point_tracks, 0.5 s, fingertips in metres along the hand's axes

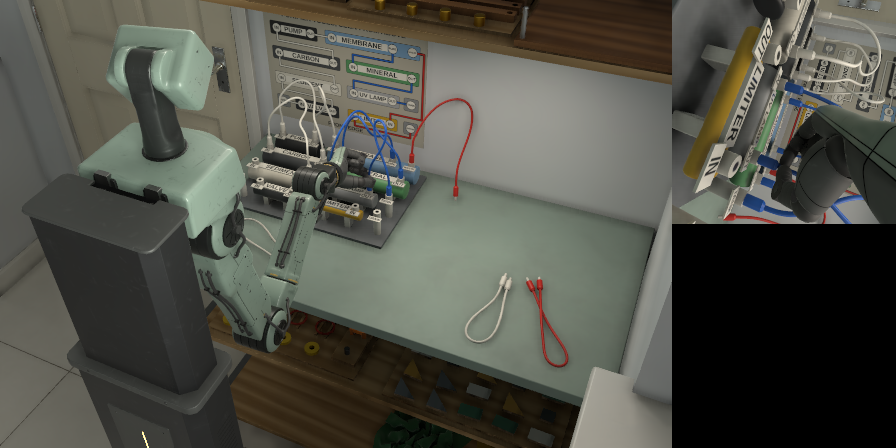R 93 -122 1881, 87 11 48, -34 -58 74, 0, tips 23 46 129, 25 62 130, 8 54 75, -13 51 67. Base. Camera 1249, -4 -76 -65
0: (330.6, 168.5, 1.824)
1: (372.8, 177.6, 1.874)
2: (369.9, 173.5, 1.889)
3 thumb: (0.023, 0.046, 0.129)
4 index: (0.025, 0.062, 0.130)
5 middle: (0.008, 0.054, 0.075)
6 ring: (-0.013, 0.051, 0.067)
base: (0.000, 0.000, 0.000)

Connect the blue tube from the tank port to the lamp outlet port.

0: (330.6, 169.0, 1.824)
1: (373.8, 179.5, 1.869)
2: (368.9, 172.6, 1.894)
3 thumb: (0.022, 0.033, 0.129)
4 index: (0.023, 0.080, 0.131)
5 middle: (0.008, 0.052, 0.088)
6 ring: (-0.013, 0.049, 0.079)
